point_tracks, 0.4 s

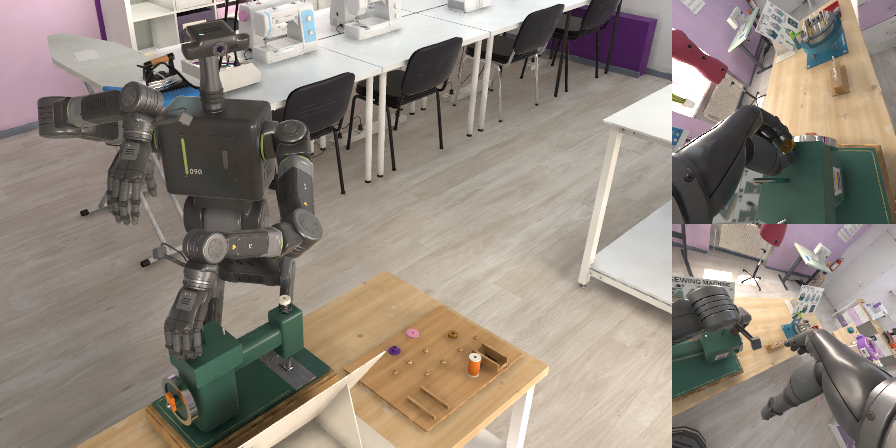R -414 -41 1494, 1 85 52, -17 52 -84, 96, tips 15 -12 123, 21 106 124, 4 106 125, -13 107 122, -28 104 102. L -320 262 1470, 1 85 52, 33 -50 80, 14, tips 16 -33 124, 23 -64 126, 3 -60 124, -12 -56 122, -27 -58 109. Base. Camera 1280, -1 -85 -52
0: (132.9, 153.5, 1.431)
1: (152.4, 191.1, 1.543)
2: (130.9, 218.0, 1.446)
3: (0.015, -0.012, 0.123)
4: (0.021, 0.106, 0.124)
5: (0.004, 0.106, 0.125)
6: (-0.013, 0.107, 0.122)
7: (-0.028, 0.104, 0.102)
10: (176.4, 302.1, 1.408)
11: (187.6, 342.1, 1.484)
12: (179.5, 352.4, 1.457)
13: (0.016, -0.033, 0.124)
14: (0.023, -0.064, 0.126)
15: (0.003, -0.060, 0.124)
16: (-0.012, -0.056, 0.122)
17: (-0.027, -0.058, 0.109)
base: (0.000, 0.000, 0.000)

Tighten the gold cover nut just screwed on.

0: (132.8, 153.6, 1.431)
1: (152.3, 191.2, 1.543)
2: (130.7, 218.0, 1.446)
10: (176.2, 302.2, 1.408)
11: (187.8, 341.7, 1.485)
12: (178.9, 352.9, 1.456)
13: (0.016, -0.030, 0.124)
14: (0.023, -0.065, 0.126)
15: (0.003, -0.061, 0.124)
16: (-0.012, -0.059, 0.122)
17: (-0.027, -0.061, 0.109)
